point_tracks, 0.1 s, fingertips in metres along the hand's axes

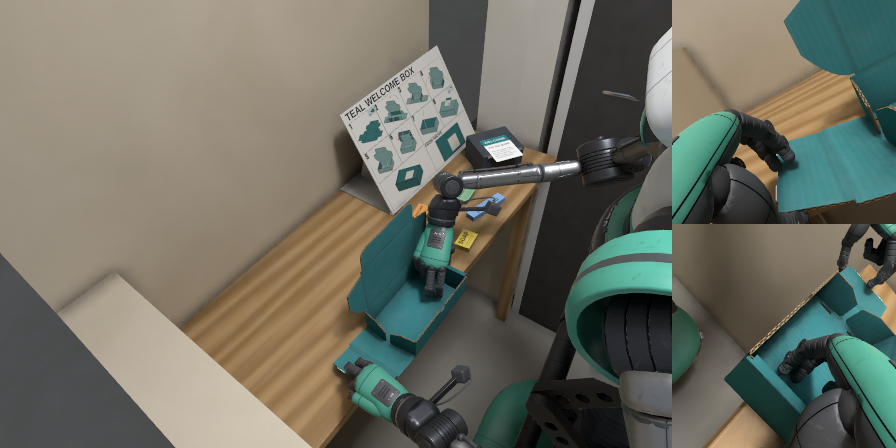R 241 124 1101, 17 67 72, -42 72 -56, 71, tips 15 4 124, 24 89 125, 6 90 125, -10 40 66, -22 39 60. L 65 307 936, -14 32 94, 76 64 -11, 42, tips 14 -17 124, 24 -75 125, 6 -74 125, -10 -41 66, -21 -39 60. Base. Camera 910, -13 -70 -70
0: (439.5, 243.9, 1.014)
1: (446.0, 262.1, 1.127)
2: (434.5, 293.0, 1.076)
3 thumb: (0.015, 0.004, 0.124)
4 index: (0.024, 0.089, 0.125)
5 middle: (0.006, 0.090, 0.125)
6 ring: (-0.010, 0.040, 0.066)
7 little: (-0.022, 0.039, 0.060)
10: (382.8, 380.1, 0.824)
11: (380.8, 392.0, 0.933)
12: (356.2, 370.3, 0.939)
13 thumb: (0.014, -0.017, 0.124)
14 index: (0.024, -0.075, 0.125)
15 middle: (0.006, -0.074, 0.125)
16 ring: (-0.010, -0.041, 0.066)
17 little: (-0.021, -0.039, 0.060)
base: (0.000, 0.000, 0.000)

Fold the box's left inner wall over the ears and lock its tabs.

0: (439.4, 246.7, 1.020)
1: (447.1, 263.0, 1.133)
2: (435.3, 295.1, 1.083)
4 index: (0.023, 0.089, 0.126)
5 middle: (0.006, 0.094, 0.127)
7 little: (-0.021, 0.039, 0.060)
10: (386.0, 362.8, 0.808)
11: (381.3, 377.5, 0.916)
12: (357.6, 355.5, 0.922)
13 thumb: (0.015, -0.019, 0.124)
14 index: (0.024, -0.075, 0.126)
